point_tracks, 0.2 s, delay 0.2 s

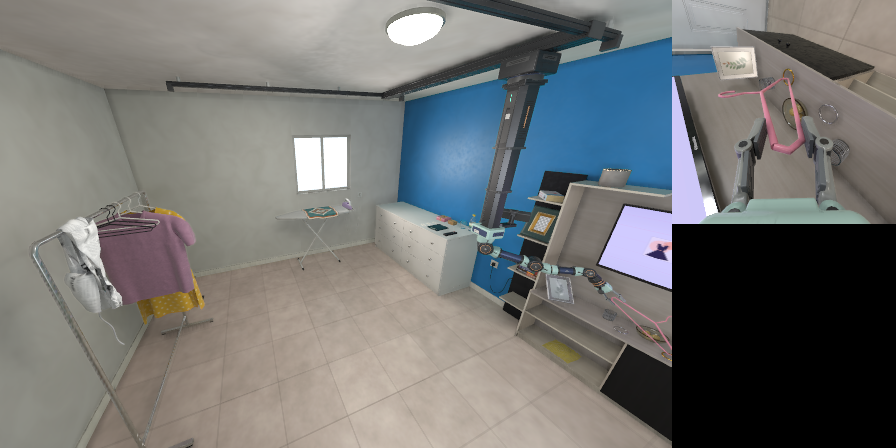R 1962 540 1561, 51 79 -33, -40 56 72, 44. Base. Camera 1938, -2 -93 -36
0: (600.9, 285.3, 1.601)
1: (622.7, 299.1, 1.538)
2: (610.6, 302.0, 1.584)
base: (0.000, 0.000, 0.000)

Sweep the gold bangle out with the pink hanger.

0: (600.1, 287.6, 1.608)
1: (620.9, 301.5, 1.547)
2: (610.7, 304.0, 1.587)
